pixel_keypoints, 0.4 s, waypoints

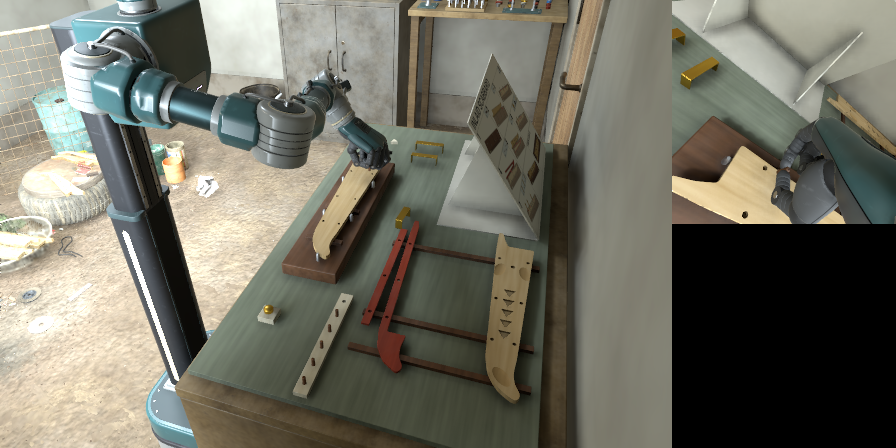R 81 -127 1231, 4 81 59, 94 17 -30, 0, tips 18 37 106, 19 54 108, 6 44 65, -10 42 58, -22 41 53. Base. Camera 700, -4 -81 -59

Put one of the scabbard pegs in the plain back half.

R533351509529418509537420509t500502499i500496498m500500500r500500500l501500500 B500500500
